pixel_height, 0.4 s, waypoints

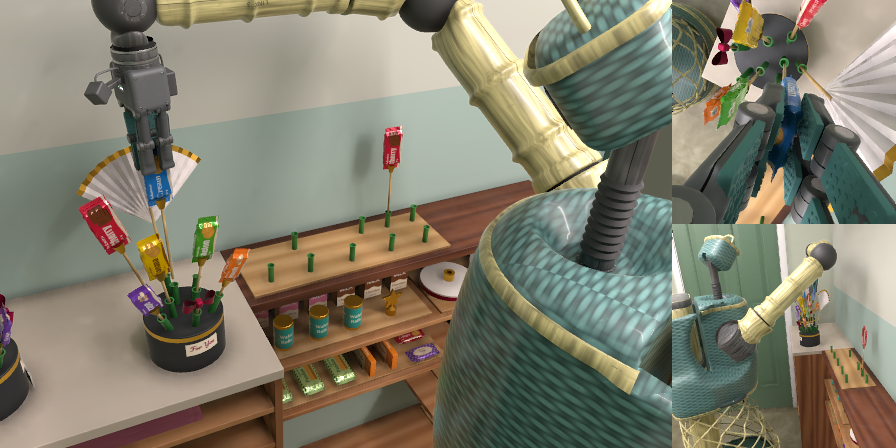R -263 455 870, 5 100 -3, -61 5 79, 12. Camera 815, 2 54 84, 100 -4 0

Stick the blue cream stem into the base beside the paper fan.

R154169339500500500498
